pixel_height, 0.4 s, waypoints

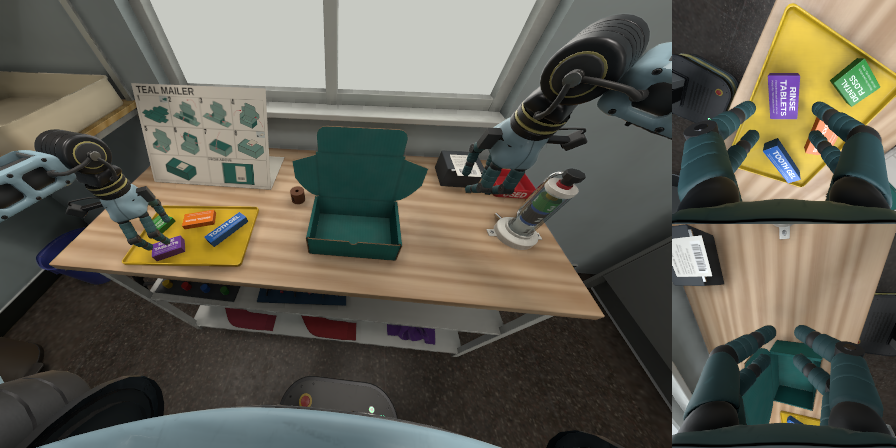R 287 291 352, 3 97 26, -9 26 -96, 18, tips 19 -16 131, 19 19 131, -19 18 131, -19 -24 131. L -441 437 336, 0 100 0, -43 0 90, 58, tips 19 37 131, 19 -37 131, -19 -37 131, -19 37 131. Base. Head 6 50. Camera 521, 0 77 64, 100 0 0

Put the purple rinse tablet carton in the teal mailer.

R478180231500500500484t500510500i500492500m500492500r500509500 L156231083500499500501i500500500m500501500 B500499500
